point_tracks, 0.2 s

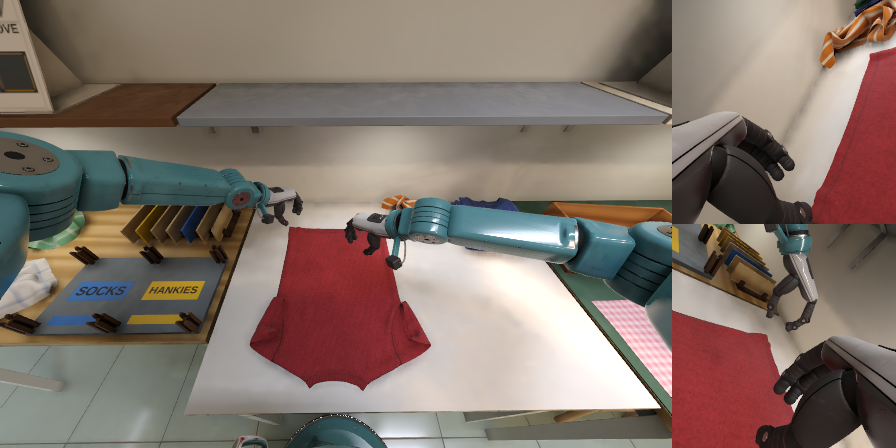R 61 54 585, -12 60 79, -69 -62 36, 35, tips 15 22 124, 21 72 125, 4 72 125. L -137 -23 687, 8 61 79, -56 68 -47, 35, tips 15 -22 124, 21 -72 125, 4 -72 125. Base. Head 0 46. Camera 1339, 0 -70 -72
0: (369.8, 215.0, 0.490)
1: (366.4, 250.7, 0.575)
2: (350.9, 236.8, 0.595)
3: (0.015, 0.022, 0.124)
4: (0.021, 0.072, 0.125)
5: (0.004, 0.072, 0.125)
10: (279.6, 186.7, 0.592)
11: (284.3, 221.6, 0.674)
12: (296.0, 209.6, 0.700)
13: (0.015, -0.022, 0.124)
14: (0.021, -0.072, 0.125)
15: (0.004, -0.072, 0.125)
base: (0.000, 0.000, 0.000)
head: (-0.001, 0.799)

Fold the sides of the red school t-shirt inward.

0: (360.0, 224.3, 0.472)
1: (358.7, 260.1, 0.557)
2: (341.2, 247.3, 0.574)
3: (0.015, 0.021, 0.124)
5: (0.004, 0.073, 0.125)
10: (279.8, 187.8, 0.593)
11: (283.3, 222.7, 0.674)
12: (296.8, 211.9, 0.698)
head: (-0.001, 0.796)
